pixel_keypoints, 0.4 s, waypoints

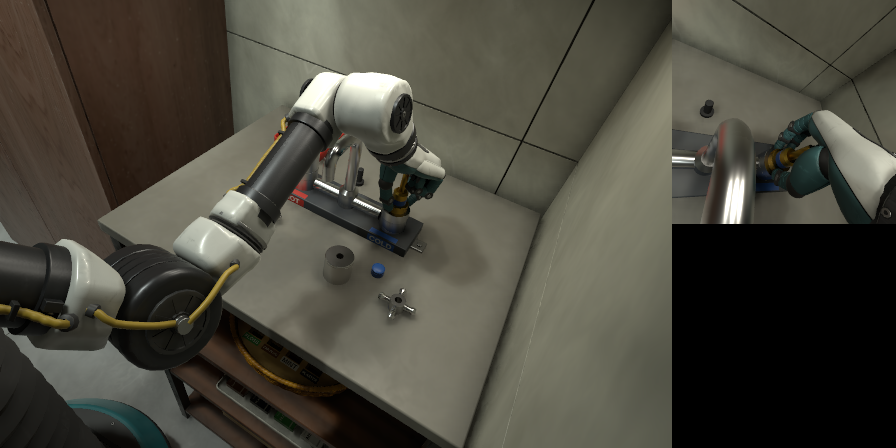R 100 -40 661, -12 70 70, 81 -34 47, 24, tips 12 27 124, 25 65 125, 5 68 125, -10 43 56, -22 42 51. Base. Camera 500, 11 -71 -70

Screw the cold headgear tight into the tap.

R578368499552465507566459493t514533486i497483494m500482493r500500500l501499501 B500500500
